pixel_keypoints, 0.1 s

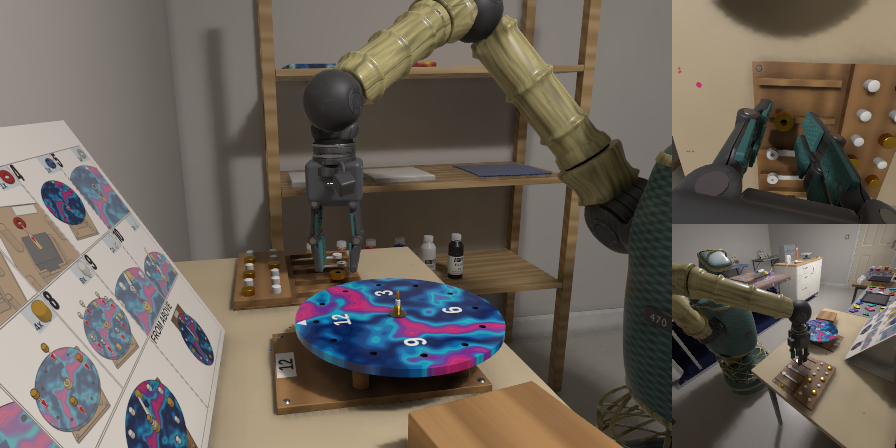R 2 49 762, 3 97 26, -99 0 11, 39. Camera 284, -2 -97 -25

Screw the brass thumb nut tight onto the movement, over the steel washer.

R498439503517554503483553503
